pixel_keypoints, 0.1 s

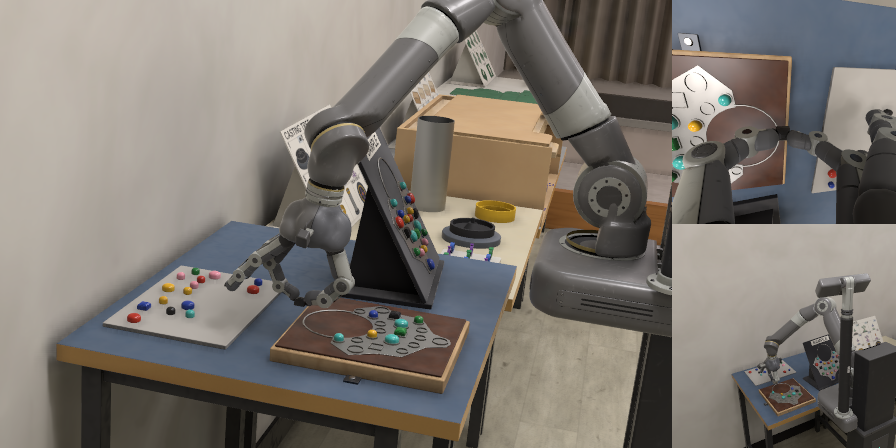R -59 124 1682, -22 92 32, -93 -29 21, 10, tips 0 -19 158, 30 110 168, 0 14 161, -30 112 167. Camera 1525, 8 -95 -29

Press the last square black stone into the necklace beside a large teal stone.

R506522486496625487484620485t500502498i500500500m500495498r500500500
